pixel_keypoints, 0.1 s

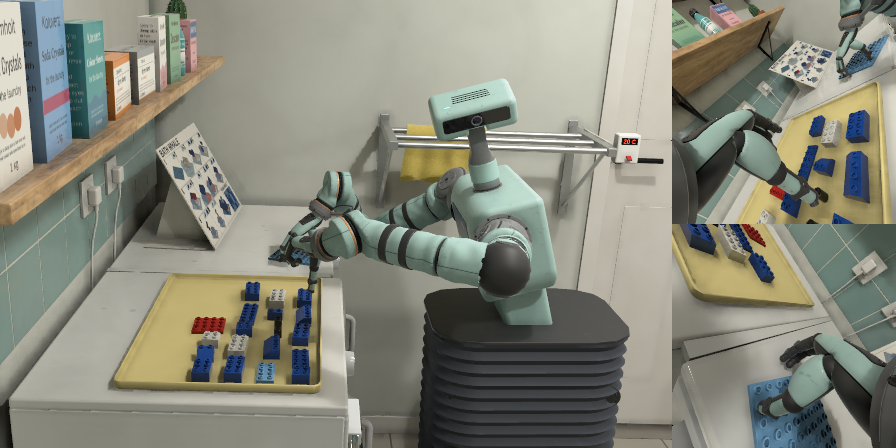R -86 85 1930, -3 95 31, -91 10 -40, 58, tips 12 3 104, 18 74 106, 3 74 105. L -81 99 1541, -31 79 53, 65 58 -48, 61, tips 13 11 103, 13 -89 104, 5 -37 63. Base. Camera 1527, 4 -95 -30

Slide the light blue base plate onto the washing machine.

R467487488478553487453557488t504506500i500500500m500501500 L477502500471589501448554499t500500500i500500500m500500500 B500500500
